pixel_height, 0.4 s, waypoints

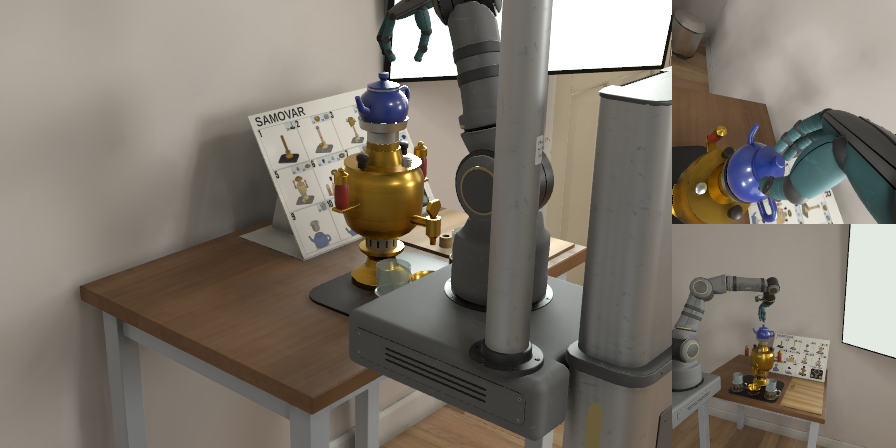R 114 304 1637, -2 100 4, -100 -3 4, 30, tips 13 18 104, 18 61 105, 3 61 106. Base. Camera 730, 0 35 94, 100 1 0

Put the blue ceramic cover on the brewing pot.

R458051440500500500501t500500500i500499500m500500500 B500500500
